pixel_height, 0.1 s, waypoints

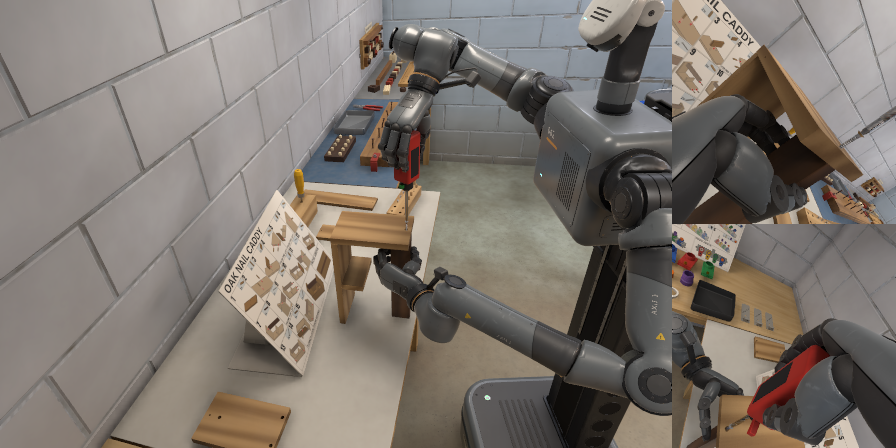R 118 428 840, -3 100 -4, -69 -5 -72, 35, tips 17 22 123, 26 74 124, 6 74 125, -15 70 121. L 99 667 840, 25 1 97, 97 0 -25, 41, tips 17 -19 123, 26 -76 125, 6 -77 124, -15 -77 121. Base. Camera 892, -5 57 82, 100 8 0

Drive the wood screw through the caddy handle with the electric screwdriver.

R409158466500500500486t506550474i500480495m500474489r498495499 L400250226500500500485t508448475i497533489m500516496r501508499 B500500500
